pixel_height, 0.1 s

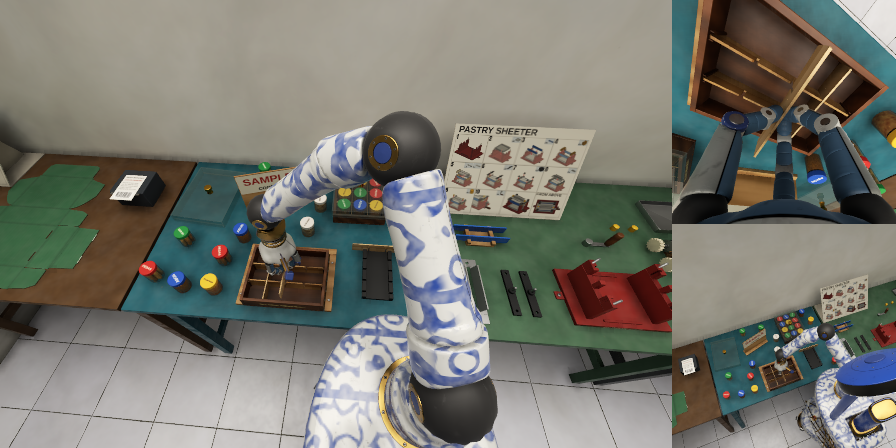R -147 708 360, 0 100 1, -100 0 7, 0, tips 0 -10 146, 5 3 145, -5 3 146. Base. Camera 794, 0 81 58, 100 0 0

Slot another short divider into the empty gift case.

R283266082502500498526t500523485i473484475m526484476 B500500500
